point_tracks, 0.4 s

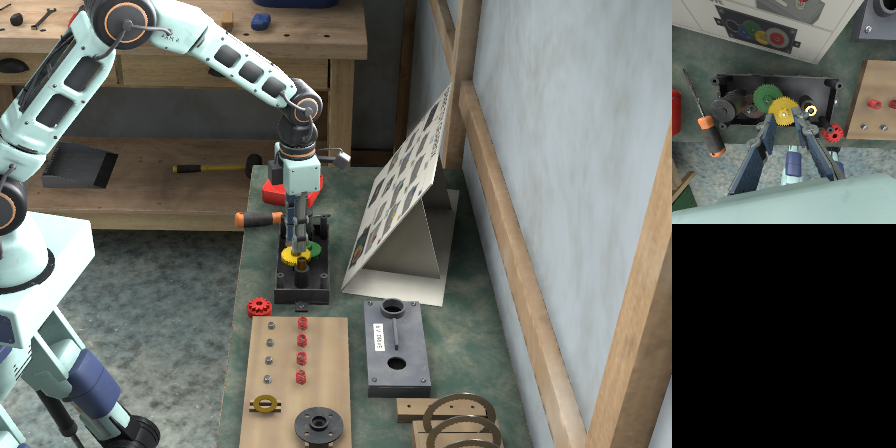R -76 23 1687, -4 83 56, 31 54 -78, 30. Base. Camera 1051, 3 -83 -56
0: (295.9, 181.0, 1.620)
1: (291.5, 228.1, 1.706)
2: (298.7, 242.6, 1.667)
base: (0.000, 0.000, 0.000)

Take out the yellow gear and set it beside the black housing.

0: (295.8, 189.0, 1.630)
1: (291.5, 235.5, 1.716)
2: (298.7, 250.1, 1.677)
